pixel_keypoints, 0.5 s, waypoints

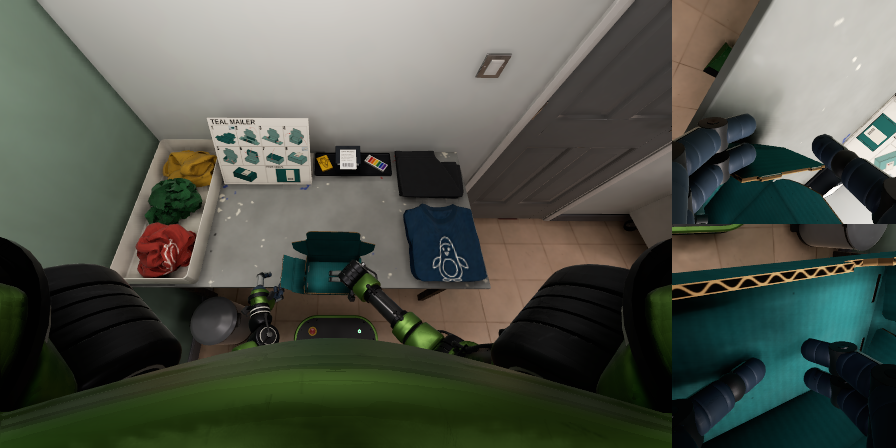R 8 210 998, -49 19 85, -87 -16 -46, 26, tips 0 -22 145, 12 21 147, -12 21 146. L -228 210 918, 7 -28 96, -51 -83 -21, 40, tips 0 29 146, 12 -28 147, -12 -27 147. Base. Head 0 65. Camera 1022, 0 -43 -90

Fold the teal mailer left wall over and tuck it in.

R519578507509579511495578501t500479503i500500500m500500500 L432603481443568488454592477t500500500i500500500m500499500 B500500500 E500499
